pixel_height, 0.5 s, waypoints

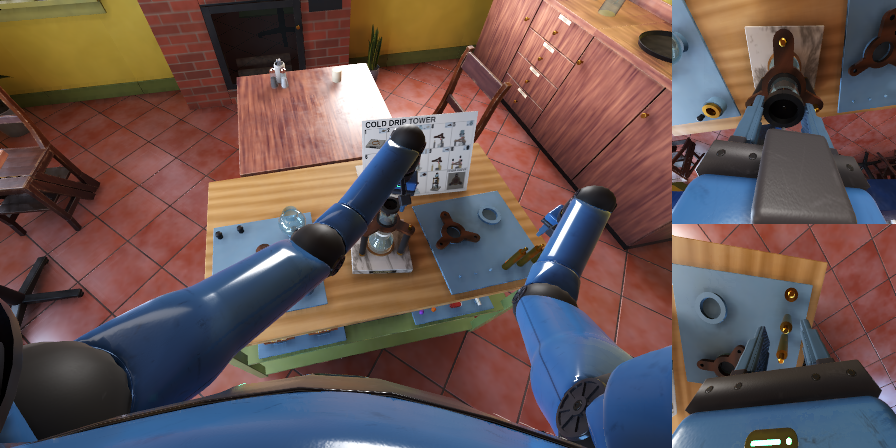R 628 740 428, 22 97 13, 52 0 -86, 45. L 154 659 493, -1 100 0, 99 1 -16, 54. Base. Head 3 57. Camera 917, 0 84 54, 100 0 0

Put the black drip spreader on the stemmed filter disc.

R549238177 L389204253500499500490 B500500500 E500500
